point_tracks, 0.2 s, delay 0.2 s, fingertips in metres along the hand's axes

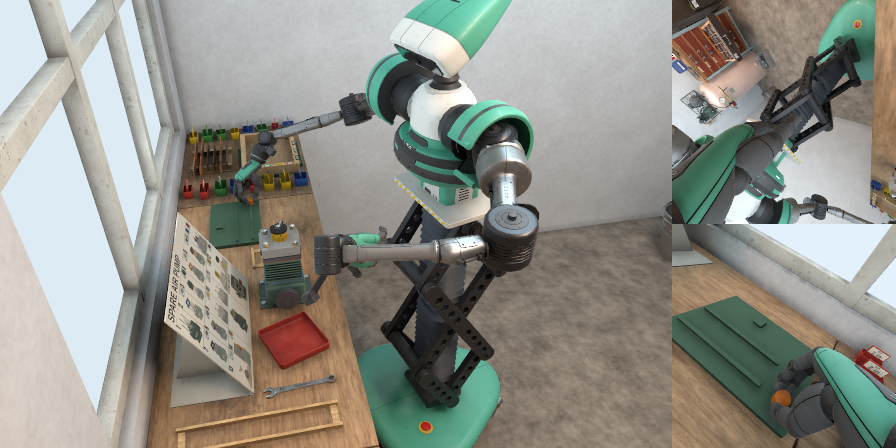R -301 -86 1975, 14 93 34, -92 25 -31, 14, tips 16 33 124, 24 59 125, 5 63 125, -9 41 60, -21 40 55. L 31 38 1230, -20 -35 92, -88 -36 -32, 10, tips 69 -88 87, 29 -109 120, 5 -116 127, -18 -110 121, -41 -93 104. Base. Camera 1057, -4 -83 -56
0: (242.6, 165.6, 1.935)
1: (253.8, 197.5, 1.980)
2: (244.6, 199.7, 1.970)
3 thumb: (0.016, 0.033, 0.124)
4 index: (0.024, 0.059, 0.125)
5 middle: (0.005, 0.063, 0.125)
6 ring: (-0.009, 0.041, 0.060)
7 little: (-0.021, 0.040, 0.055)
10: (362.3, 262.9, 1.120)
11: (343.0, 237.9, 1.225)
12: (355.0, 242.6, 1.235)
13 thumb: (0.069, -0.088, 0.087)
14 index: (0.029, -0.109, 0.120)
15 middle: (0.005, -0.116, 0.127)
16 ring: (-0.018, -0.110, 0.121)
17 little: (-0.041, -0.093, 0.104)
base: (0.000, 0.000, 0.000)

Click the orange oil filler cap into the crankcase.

0: (241.5, 159.2, 1.920)
1: (250.9, 191.9, 1.964)
2: (245.4, 193.3, 1.958)
3 thumb: (0.018, 0.057, 0.114)
4 index: (0.022, 0.047, 0.121)
5 middle: (0.005, 0.050, 0.119)
6 ring: (-0.010, 0.041, 0.057)
7 little: (-0.021, 0.040, 0.053)
10: (362.3, 262.9, 1.120)
11: (343.1, 237.9, 1.225)
12: (354.9, 242.6, 1.235)
13 thumb: (0.068, -0.087, 0.087)
14 index: (0.029, -0.110, 0.120)
15 middle: (0.005, -0.117, 0.127)
17 little: (-0.041, -0.093, 0.105)
